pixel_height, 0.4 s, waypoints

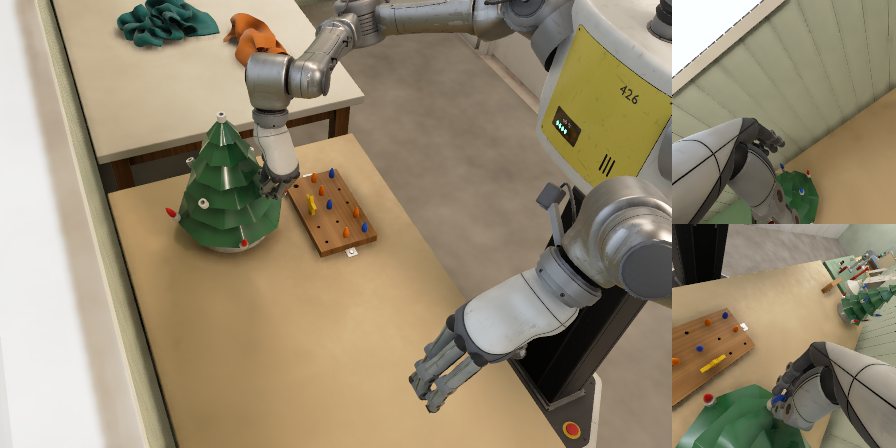R -84 888 886, -36 92 17, 51 34 -79, 5, tips 16 38 134, 26 60 136, 6 58 135, -11 46 63. L 184 617 350, 0 100 0, 91 0 41, 104, tips 9 10 133, 25 -112 135, 6 -113 135, -11 -113 131. Base. Camera 1059, 4 75 66, 100 -6 0

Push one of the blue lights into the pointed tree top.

R267184171500501500504t500498500i500502500m500502500r500500499 B500500500
